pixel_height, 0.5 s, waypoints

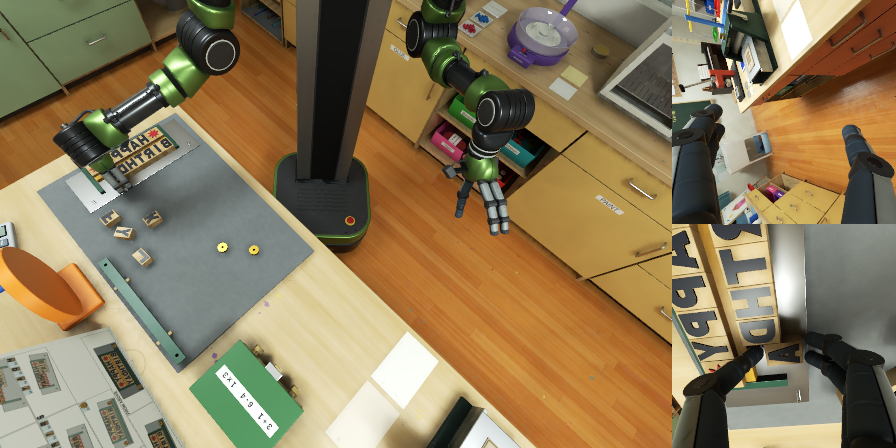R -526 834 484, -1 100 0, 70 0 -72, 45, tips 0 -31 145, 12 31 147, -12 30 147. L 381 618 305, 15 62 -77, -11 78 61, 126, tips 0 75 145, 12 -74 147, -12 -74 147. Base. Camera 869, 10 91 41, 99 -10 0

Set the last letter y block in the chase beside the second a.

R113175042523498522501t500500500i500500500m500501500 L476218251500500500500i500500500m500500500 B500500500
